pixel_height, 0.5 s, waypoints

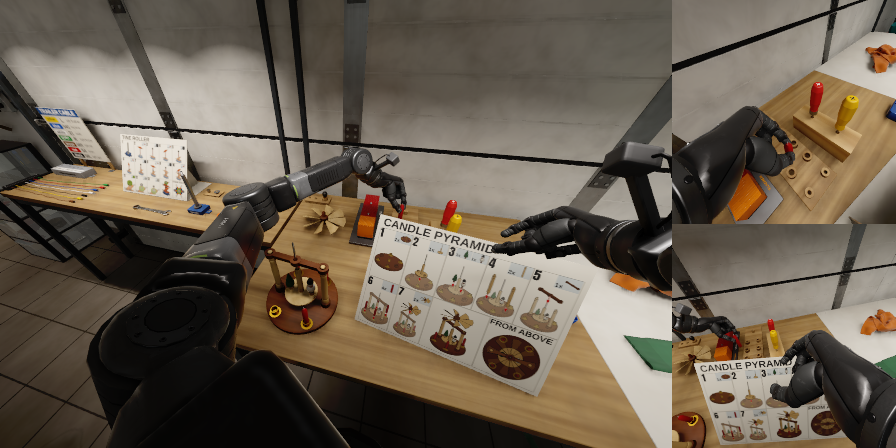R 289 269 279, -46 77 45, 70 0 71, 21, tips 15 21 124, 15 72 126, 6 44 75, -10 40 66, -21 39 59. L 205 422 592, 38 86 -33, -66 0 -75, 2, tips 16 -34 124, 18 -57 126, 7 -45 63, -10 -43 56, -22 -42 51. Base. Head 44 39. Camera 603, -1 64 77, 100 1 0

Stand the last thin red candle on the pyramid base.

R505239334500499500501t500500500i500501500m500500500r500500500l501500501 L400205185500500500498t504482494i501517492m500500500r500500500l500500500 B500500500 E501500
